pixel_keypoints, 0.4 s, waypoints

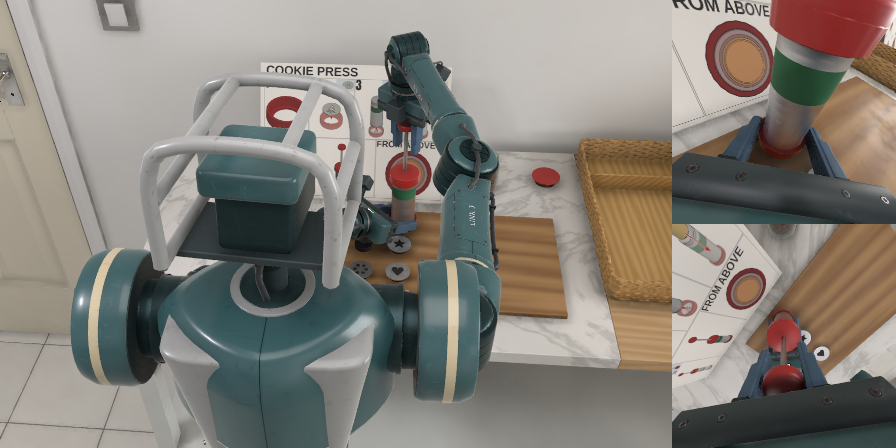R 140 -160 1512, 5 73 68, 73 44 -52, 35. L 139 -14 1638, 71 -8 70, 63 51 -58, 59. Base. Camera 1133, -2 -74 -68

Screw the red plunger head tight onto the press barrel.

R570303500560372499577386501 L525495500573501502552477498 B500500500
